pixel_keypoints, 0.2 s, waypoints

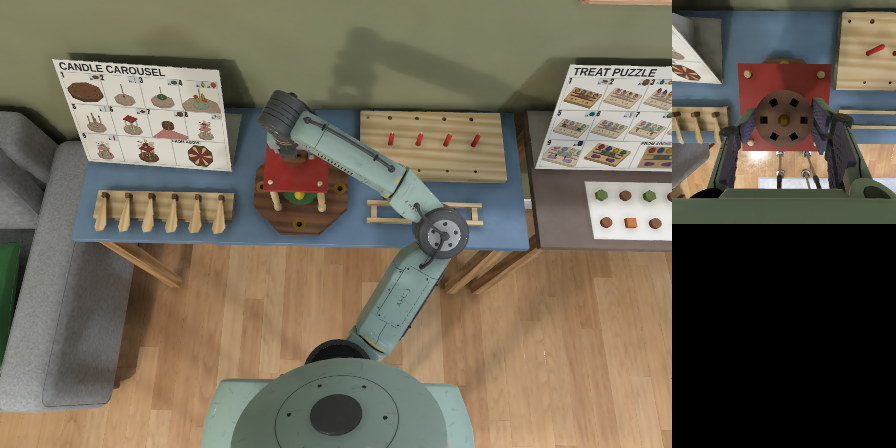R -97 -177 1099, 0 8 100, 100 2 -1, 66. Base. Camera 1236, 0 -33 -94

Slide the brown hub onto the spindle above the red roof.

R452366501441386501474386501 B500500500
